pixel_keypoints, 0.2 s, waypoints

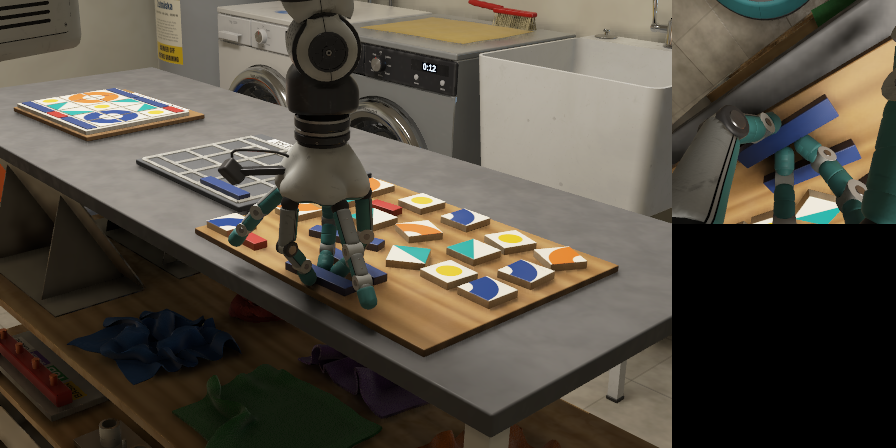R -16 50 1022, -1 93 36, 73 -24 64, 20, tips 0 -18 147, 110 -36 131, 10 15 147, -10 15 147, -110 -36 132. Base. Camera 436, 1 -93 -36

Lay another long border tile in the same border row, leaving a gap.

R485400497477556502492546492t500504498i494502505m499497499r501498498l502501501
